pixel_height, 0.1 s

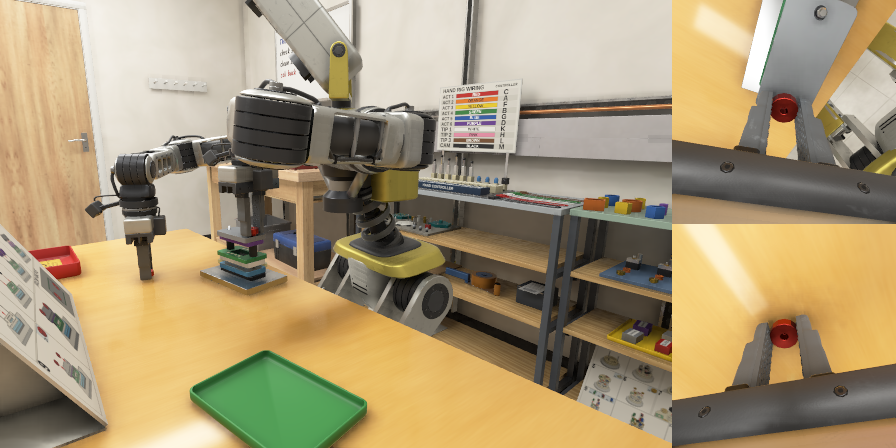R -390 276 789, 0 100 0, -34 0 94, 24. L -161 176 755, 0 100 0, 57 0 82, 22. Base. Camera 290, 0 22 98, 100 0 0

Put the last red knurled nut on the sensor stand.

R145270014500500500476 L251226115500502500478 B500500500
